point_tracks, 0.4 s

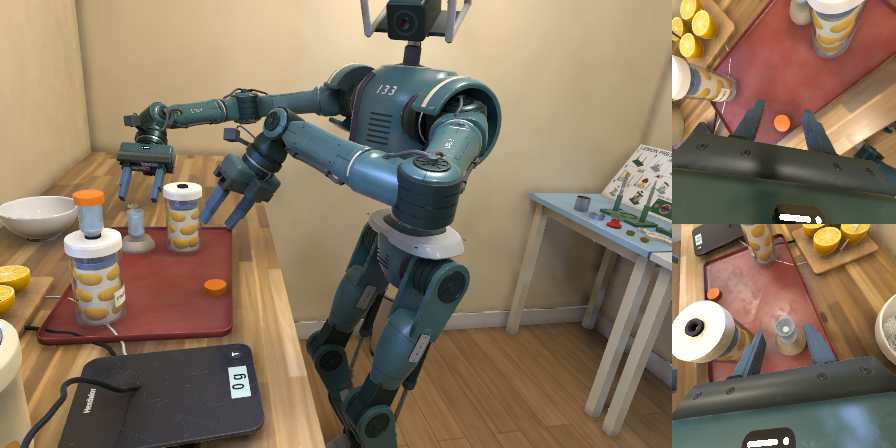R -421 -62 971, 0 89 -46, -99 -5 -11, 54. L -216 -9 842, -62 75 25, 54 18 82, 53. Base. Camera 432, 8 -93 -35
0: (148.5, 148.3, 1.026)
1: (155.9, 195.1, 0.975)
2: (120.0, 192.9, 0.967)
10: (255.3, 167.4, 0.812)
11: (232.4, 221.4, 0.871)
12: (202.8, 214.1, 0.812)
base: (0.000, 0.000, 0.000)

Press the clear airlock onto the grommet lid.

0: (147.8, 149.6, 1.027)
1: (155.2, 196.4, 0.976)
2: (119.3, 194.4, 0.968)
10: (273.6, 199.7, 0.803)
11: (234.1, 239.4, 0.863)
12: (221.4, 249.5, 0.792)
